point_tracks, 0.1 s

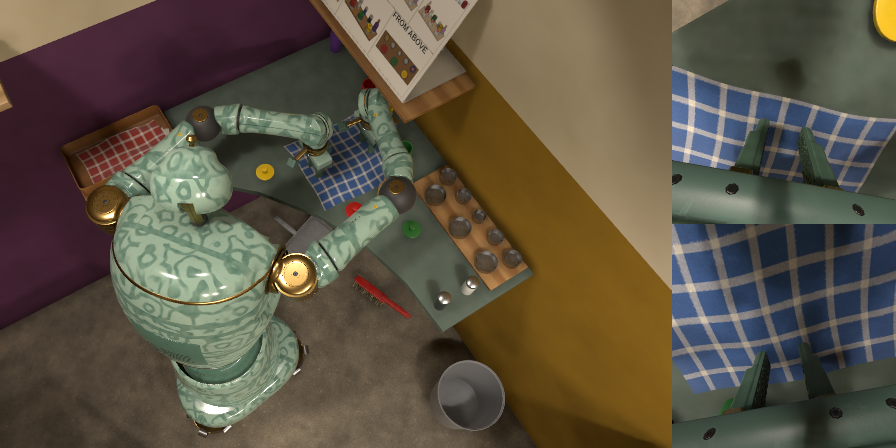R 95 -240 1676, -3 40 92, -52 -79 33, 33. L -61 -163 1636, -3 40 91, -51 -79 33, 33. Base. Camera 1451, 3 -41 -91
0: (370.0, 120.7, 1.566)
1: (371.2, 149.8, 1.667)
2: (361.9, 136.8, 1.684)
10: (314.3, 145.9, 1.527)
11: (309.9, 160.8, 1.645)
12: (318.9, 174.4, 1.628)
base: (0.000, 0.000, 0.000)

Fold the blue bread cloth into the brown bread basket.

0: (369.9, 121.4, 1.569)
1: (371.0, 150.5, 1.670)
2: (361.7, 137.5, 1.687)
10: (314.5, 146.7, 1.529)
11: (310.1, 161.5, 1.648)
12: (319.1, 175.1, 1.630)
base: (0.000, 0.000, -0.001)
